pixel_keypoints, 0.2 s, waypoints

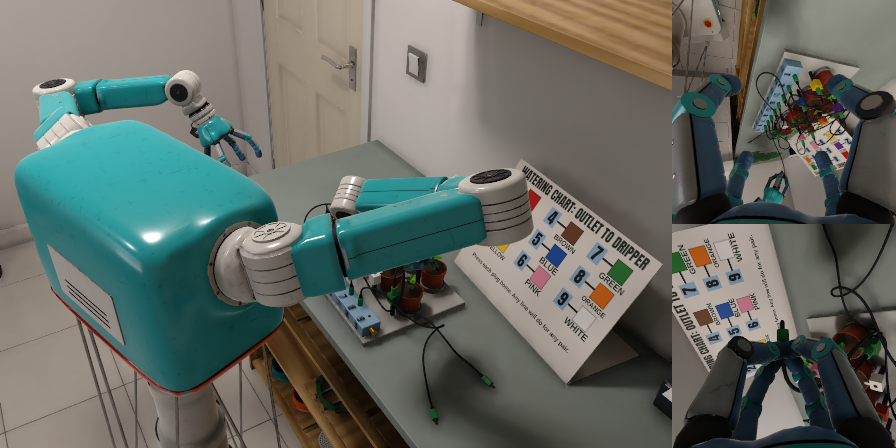R 176 66 1215, 68 50 54, -59 -6 81, 1, tips 0 -5 119, 5 0 119, 0 9 121, -10 0 121. L -234 -142 1496, 52 77 36, 1 -43 90, 99, tips 0 56 123, 56 0 123, 0 -56 123, -56 0 124. Base. Camera 1003, 0 -81 -59

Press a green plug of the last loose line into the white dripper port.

R514504528554536543550528537t500512492i479500485m500475481r526500481 L372348500405397502398425498t500500500i500500500m500500500r500500500 B499500500
